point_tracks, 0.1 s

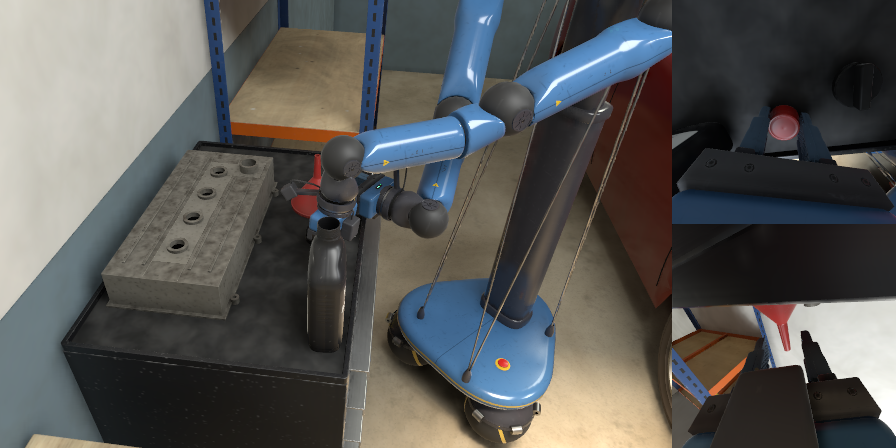R -2 -95 1085, -80 -39 45, -59 47 -65, 46. L -19 71 981, -14 81 57, 47 -45 76, 38. Camera 675, 3 -79 -61
0: (382.0, 198.4, 1.030)
1: (343.0, 171.4, 1.106)
2: (324.4, 184.4, 1.064)
10: (333.7, 208.5, 0.912)
11: (332.2, 252.9, 1.003)
12: (317.4, 268.5, 0.958)

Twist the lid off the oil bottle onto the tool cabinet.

0: (382.0, 198.3, 1.031)
1: (343.0, 171.3, 1.106)
2: (324.4, 184.3, 1.064)
10: (334.2, 211.0, 0.916)
11: (334.4, 252.7, 1.014)
12: (314.7, 273.4, 0.954)
